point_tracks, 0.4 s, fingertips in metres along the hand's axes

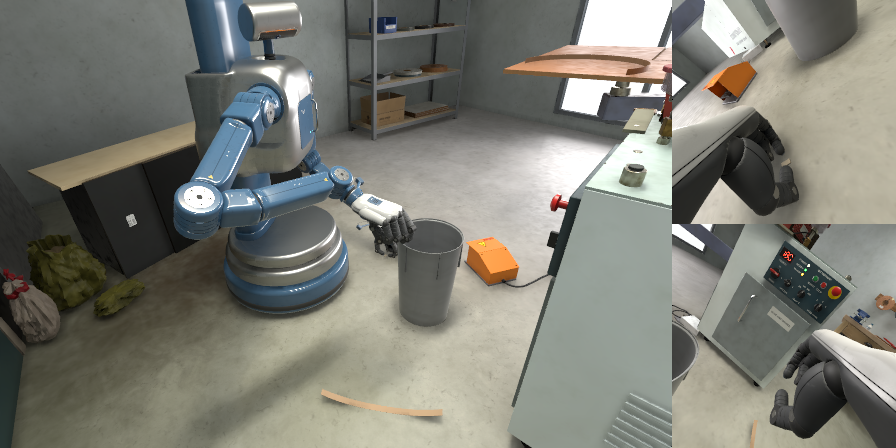R 195 67 1184, 34 88 32, 78 -8 -62, 11, tips 24 44 155, 25 90 156, 9 62 105, -14 57 94, -30 55 84. L 278 178 2040, 5 86 50, -85 -23 48, 11, tips 24 -43 153, 25 -89 154, 9 -62 105, -14 -57 94, -30 -56 85. Camera 1204, -5 -86 -51
0: (384.9, 210.2, 1.146)
1: (391.9, 244.0, 1.194)
2: (400.4, 243.6, 1.175)
3 thumb: (0.024, 0.044, 0.155)
4 index: (0.025, 0.090, 0.156)
5 middle: (0.009, 0.062, 0.105)
6 ring: (-0.014, 0.057, 0.094)
7 little: (-0.030, 0.055, 0.084)
10: (385.9, 236.9, 1.979)
11: (383.0, 254.5, 2.047)
12: (388.1, 256.0, 2.033)
13 thumb: (0.024, -0.043, 0.153)
14 index: (0.025, -0.089, 0.154)
15 middle: (0.009, -0.062, 0.105)
16 ring: (-0.014, -0.057, 0.094)
17 little: (-0.030, -0.056, 0.085)

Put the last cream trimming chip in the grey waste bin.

0: (385.1, 210.2, 1.146)
1: (392.0, 244.1, 1.194)
2: (400.5, 243.6, 1.175)
6 ring: (-0.015, 0.058, 0.093)
10: (385.6, 238.3, 1.985)
11: (383.5, 256.0, 2.050)
12: (386.8, 257.0, 2.041)
13 thumb: (0.026, -0.053, 0.151)
14 index: (0.026, -0.081, 0.153)
15 middle: (0.009, -0.062, 0.100)
16 ring: (-0.014, -0.057, 0.090)
17 little: (-0.029, -0.056, 0.080)
